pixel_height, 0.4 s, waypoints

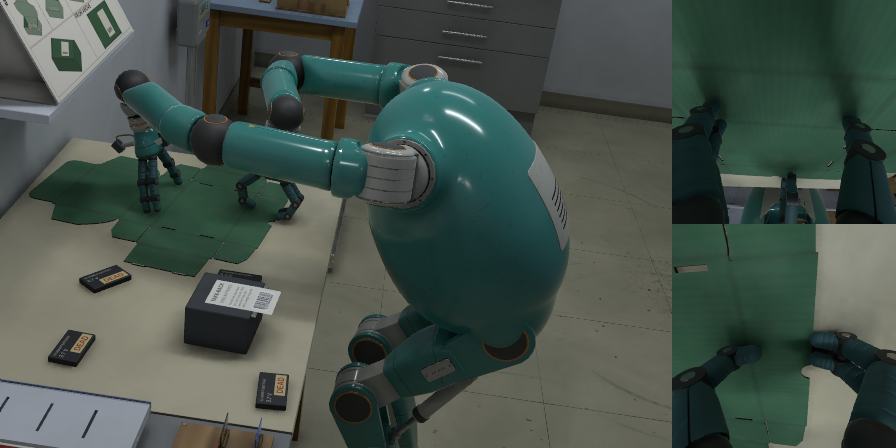R -47 968 1864, -11 99 2, 97 11 -22, 48, tips 0 -31 130, 12 34 131, -12 33 131. L -264 954 1889, 32 94 -9, 22 2 97, 126, tips 0 76 146, 12 -76 146, -12 -74 147. Base. Camera 972, 5 46 88, 99 -11 0

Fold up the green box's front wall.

R262203024500501501485t500500501i500493500m500494499 L163197005502500499493t500498501i500508503 B500500500
